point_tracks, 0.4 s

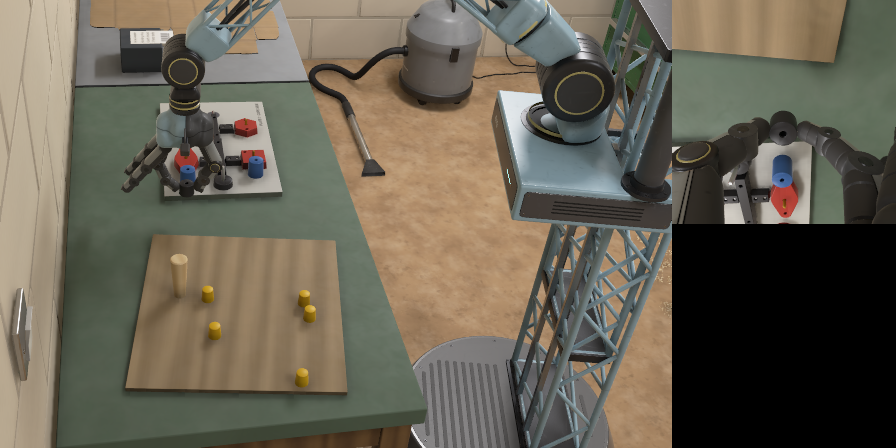R -311 -88 1836, -9 79 60, -99 -2 -12, 26, tips 0 -26 176, 30 117 164, 0 23 178, -30 117 164. Base. Camera 2031, 9 -79 -61
0: (184.2, 131.4, 1.763)
1: (196.4, 181.1, 1.838)
2: (174.0, 180.6, 1.833)
3: (0.000, -0.026, 0.176)
4: (0.030, 0.117, 0.164)
5: (0.000, 0.023, 0.178)
6: (-0.030, 0.117, 0.164)
base: (0.000, 0.000, 0.000)

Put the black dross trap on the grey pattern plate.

0: (192.8, 99.4, 1.855)
1: (201.2, 147.5, 1.930)
2: (186.7, 147.4, 1.926)
3: (0.000, -0.023, 0.175)
5: (0.000, 0.017, 0.176)
6: (-0.030, 0.117, 0.163)
